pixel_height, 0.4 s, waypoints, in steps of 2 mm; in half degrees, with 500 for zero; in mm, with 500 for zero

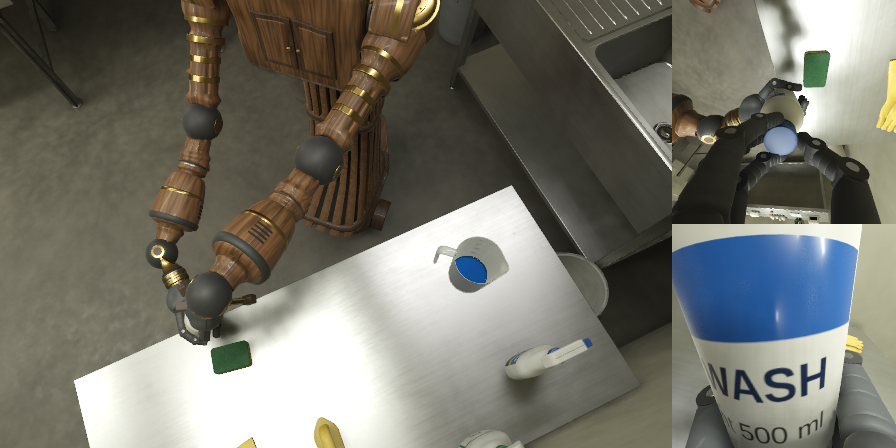R -362 1172 156, 50 21 -84, -79 -28 -54, 15, tips 0 -21 143, 23 13 144, 0 12 144, -23 11 143. L -329 1017 183, -34 94 3, 10 7 -99, 31, tips 0 21 144, 23 -9 148, 0 -27 146, -23 -3 144. Camera 2191, -4 94 35, 100 5 0

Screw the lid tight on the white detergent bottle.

R207336510501497499485t500519492i500494498m500493498r500494499 L202313587499503501505t500503500i500497500m500497500r500497500
